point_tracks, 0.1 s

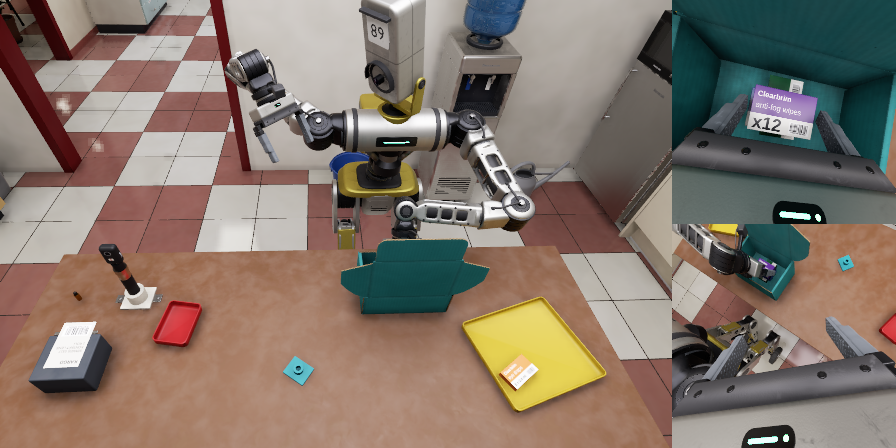R -111 -193 978, 41 85 33, -67 52 -53, 110. L 186 162 1088, 0 97 24, -100 1 -4, 96. Base. Camera 947, 2 -69 -72
0: (269.1, 101.0, 0.938)
1: (309.1, 136.0, 1.012)
2: (271.6, 157.7, 0.944)
10: (402.9, 239.5, 1.059)
11: (380.7, 280.9, 1.086)
12: (421.6, 280.1, 1.091)
base: (0.000, 0.000, 0.000)

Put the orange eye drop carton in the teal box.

10: (404.1, 236.6, 1.052)
11: (381.7, 278.4, 1.078)
12: (422.9, 277.5, 1.084)
